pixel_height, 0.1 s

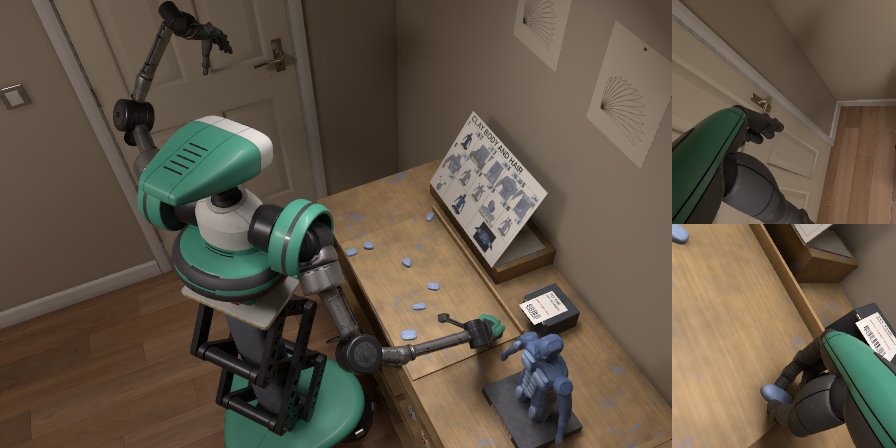R 288 1609 963, 1 100 1, 54 -1 84, 5, tips 15 32 124, 16 59 125, 6 44 71, -10 40 62, -21 39 56. L -437 1004 1579, 0 100 0, -47 0 -88, 96, tips 15 12 123, 21 -106 124, 4 -106 125, -13 -107 122, -28 -104 102. Base. Camera 1633, -6 74 67, 100 9 0

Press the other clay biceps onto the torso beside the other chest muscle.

R481338029500500500495t501512497i501490497m500500497r500500497l501500499 L216059629 B500500500
